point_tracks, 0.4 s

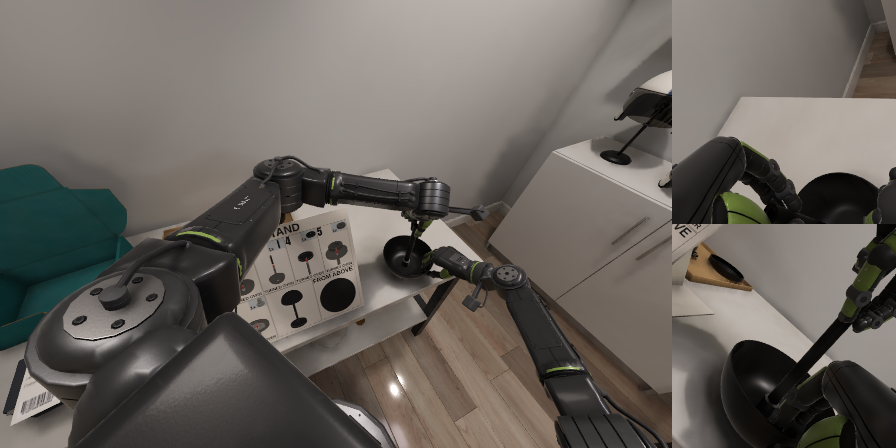R 275 140 726, -22 43 87, -57 -79 24, 0, tips 14 38 124, 24 50 124, 6 52 126, -10 43 56, -22 41 51. L 227 18 675, 0 69 72, -26 70 -66, 6, tips 18 -35 123, 23 -55 124, 6 -58 125, -10 -42 56, -22 -42 51. Base. Head 37 46. Camera 674, 0 -69 -73
0: (451.9, 257.2, 0.621)
1: (428.3, 272.2, 0.723)
2: (424.0, 266.7, 0.728)
3: (0.014, 0.038, 0.124)
4: (0.024, 0.050, 0.124)
5: (0.006, 0.052, 0.126)
6: (-0.010, 0.043, 0.056)
7: (-0.022, 0.041, 0.051)
10: (427.6, 196.7, 0.588)
11: (415.6, 232.9, 0.666)
12: (415.9, 226.3, 0.684)
13: (0.018, -0.035, 0.123)
14: (0.023, -0.055, 0.124)
15: (0.006, -0.058, 0.125)
16: (-0.010, -0.042, 0.056)
17: (-0.022, -0.042, 0.051)
base: (0.000, 0.000, 0.000)
head: (0.644, 0.810)

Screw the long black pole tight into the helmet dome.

0: (451.7, 257.2, 0.622)
1: (428.2, 272.3, 0.724)
2: (423.8, 266.6, 0.729)
3: (0.016, 0.049, 0.120)
4: (0.021, 0.043, 0.121)
5: (0.006, 0.047, 0.123)
6: (-0.011, 0.042, 0.056)
7: (-0.021, 0.041, 0.051)
10: (426.2, 197.2, 0.589)
11: (411.9, 231.4, 0.672)
12: (417.3, 228.9, 0.679)
13: (0.012, -0.044, 0.120)
14: (0.023, -0.053, 0.123)
15: (0.005, -0.051, 0.122)
16: (-0.011, -0.043, 0.055)
17: (-0.021, -0.041, 0.051)
